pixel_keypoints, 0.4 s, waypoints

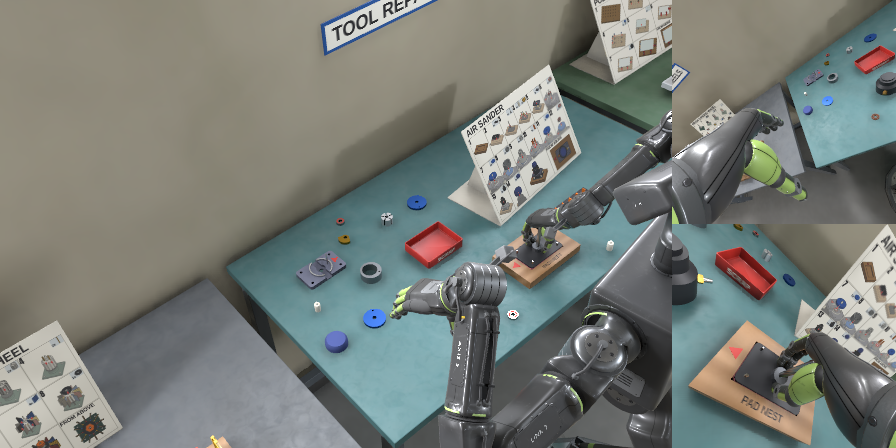R 536 55 1834, 10 71 70, -62 -50 60, 26, tips 15 27 125, 23 68 125, 6 67 125, -10 40 66, -21 39 59. L 177 180 1262, 10 72 69, 71 43 -55, 96, tips 15 12 123, 21 -106 124, 4 -106 125, -13 -107 122, -28 -104 102. Base. Camera 2266, -10 -72 -69

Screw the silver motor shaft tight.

R704481501704536501694523500t500501500i500492500m500498500r500500500l501499499 L595580500 B500500500
